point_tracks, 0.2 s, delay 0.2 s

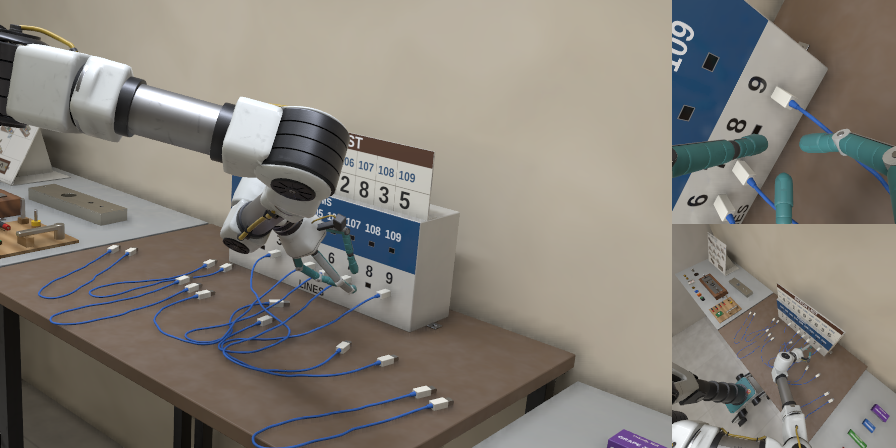R 21 104 1632, 49 53 69, -51 82 -26, 31, tips 0 -22 199, 19 11 200, -18 11 200. Base. Camera 646, 7 -96 -28
0: (313.4, 245.8, 1.550)
1: (352.8, 267.3, 1.639)
2: (339.1, 289.8, 1.626)
3: (0.000, -0.022, 0.199)
4: (0.019, 0.011, 0.200)
5: (-0.018, 0.011, 0.200)
base: (0.000, 0.000, 0.000)

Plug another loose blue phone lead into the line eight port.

0: (334.3, 272.6, 1.464)
1: (377.7, 296.7, 1.547)
2: (361.5, 320.1, 1.535)
5: (-0.018, 0.011, 0.199)
